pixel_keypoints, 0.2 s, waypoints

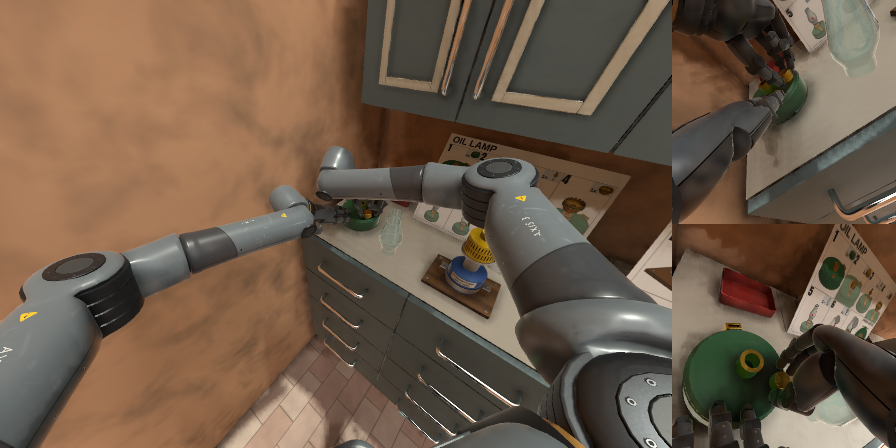R 104 -42 750, 3 74 67, 96 -21 19, 30, tips 16 23 124, 26 70 125, 6 69 124, -13 40 60. L -26 30 738, 7 69 72, -62 59 -51, 29, tips 58 -103 74, 34 -144 95, 6 -153 101, -22 -144 97. Base. Head -16 41. Camera 534, 0 -75 -66

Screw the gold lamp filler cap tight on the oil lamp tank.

R533432501524486489537474515t501499500i501502500m500502500r500500506 L488475517487523513494513505t500500500i500500501m500519516r500500499 B500500500
